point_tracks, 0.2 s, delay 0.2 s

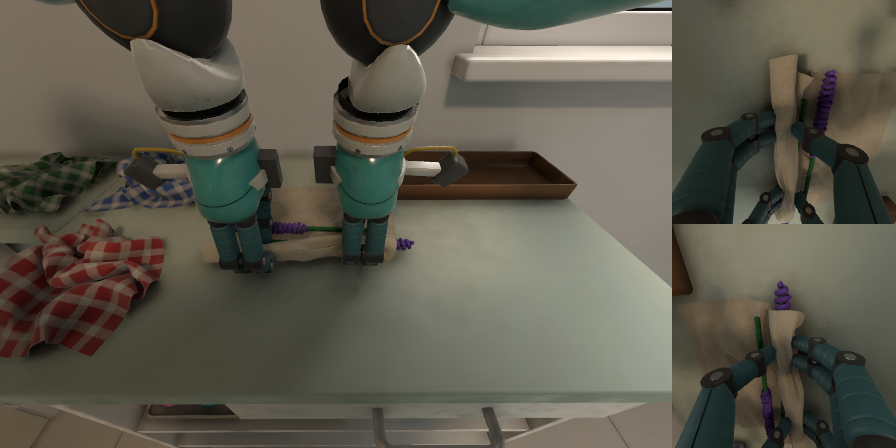R 28 19 314, 0 60 80, -1 80 -60, 14, tips 0 -16 145, 12 15 146, -12 14 146. L -91 26 307, 0 63 78, 1 -78 63, 15, tips 0 16 145, 12 -16 146, -12 -15 145. Base. Head 0 42. Camera 1050, 0 -74 -67
0: (366.6, 161.7, 0.218)
1: (356.5, 226.7, 0.325)
2: (357.7, 249.8, 0.304)
3: (0.000, -0.016, 0.145)
4: (0.012, 0.015, 0.146)
5: (-0.012, 0.014, 0.146)
10: (228.3, 164.9, 0.214)
11: (263.3, 233.2, 0.318)
12: (257.7, 257.2, 0.296)
13: (0.000, 0.016, 0.145)
14: (0.012, -0.016, 0.146)
15: (-0.012, -0.015, 0.145)
base: (0.000, 0.000, 0.000)
head: (-0.002, 0.733)

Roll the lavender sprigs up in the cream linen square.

0: (368.3, 169.9, 0.207)
1: (357.6, 241.9, 0.307)
2: (358.3, 256.2, 0.295)
3: (0.000, -0.013, 0.144)
4: (0.012, 0.012, 0.145)
5: (-0.012, 0.013, 0.146)
10: (222.5, 173.5, 0.205)
11: (258.7, 249.3, 0.301)
12: (255.0, 263.9, 0.288)
13: (0.000, 0.013, 0.146)
14: (0.012, -0.012, 0.147)
15: (-0.012, -0.013, 0.147)
